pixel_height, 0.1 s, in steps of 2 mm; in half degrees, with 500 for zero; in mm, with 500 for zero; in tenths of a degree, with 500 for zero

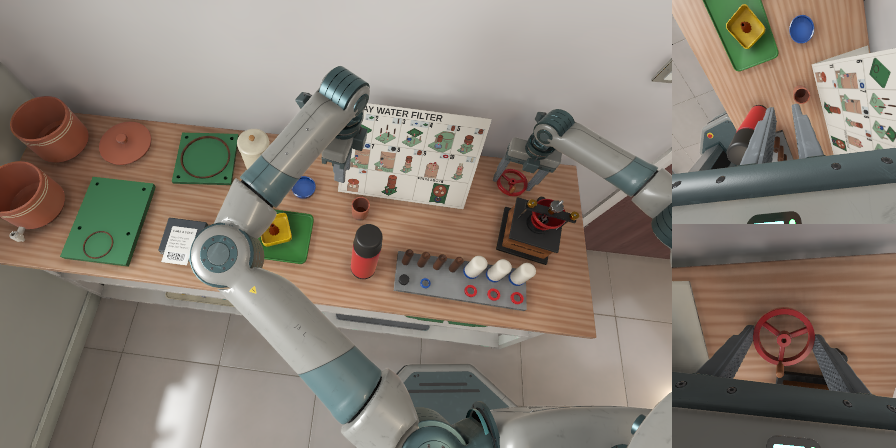R 527 1092 614, 1 100 0, 95 -1 -33, 88. L 14 828 492, 0 100 0, 33 0 95, 25. Base. Camera 1827, 0 92 40, 100 0 0

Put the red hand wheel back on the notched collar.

R522167404500495501490 L341170500500500500500 B500500500
